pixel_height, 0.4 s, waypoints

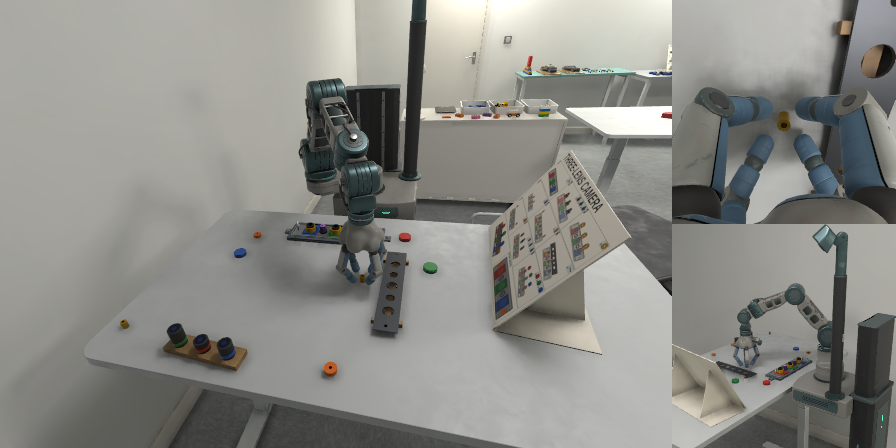R 32 539 645, -1 100 0, 53 0 -85, 38, tips 0 -28 157, 28 0 157, 0 28 157, -29 0 157. Base. Camera 568, -3 52 86, 100 7 0

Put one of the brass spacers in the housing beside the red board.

R362274022500500500501t500500500i500500500m500500500r500500500 B500500500
